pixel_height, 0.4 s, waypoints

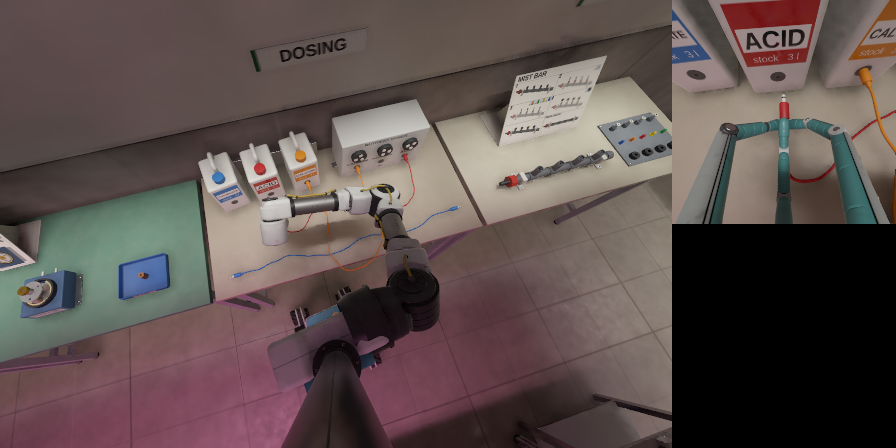R -234 1013 436, -16 81 56, 94 30 -15, 7, tips 0 -7 200, 7 6 200, 12 -7 185. Base. Camera 1079, 0 93 36, 100 0 0

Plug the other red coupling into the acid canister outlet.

R276209063499496499493t500511497i491488495m500500501 B500500500
